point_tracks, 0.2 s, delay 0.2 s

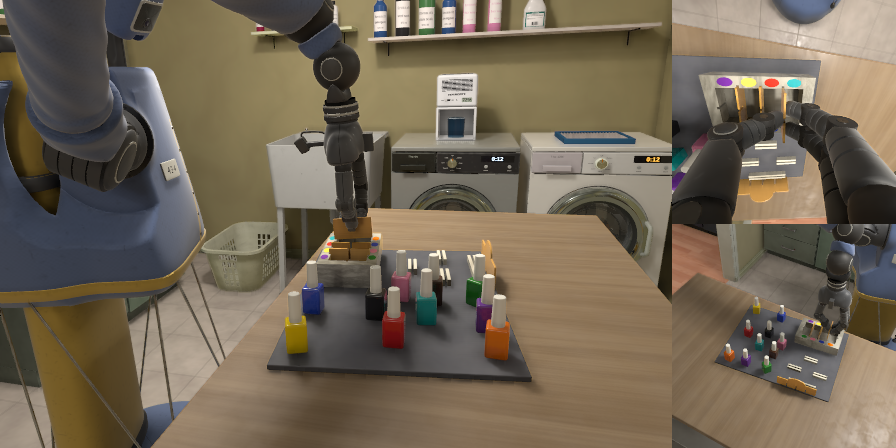R 29 -12 910, 11 93 36, 16 -38 91, 0, tips 0 -10 176, 15 9 178, -15 10 177. Base. Camera 348, -3 -96 -29
0: (344.4, 152.1, 0.866)
1: (350.3, 218.6, 0.901)
2: (351.7, 214.6, 0.919)
3: (0.000, -0.010, 0.176)
4: (0.015, 0.009, 0.178)
5: (-0.015, 0.010, 0.177)
base: (0.000, 0.000, 0.000)

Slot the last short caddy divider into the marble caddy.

0: (343.8, 155.0, 0.867)
1: (349.6, 221.3, 0.902)
2: (351.2, 217.2, 0.920)
3: (0.000, 0.009, 0.167)
4: (0.015, -0.007, 0.171)
5: (-0.015, -0.006, 0.170)
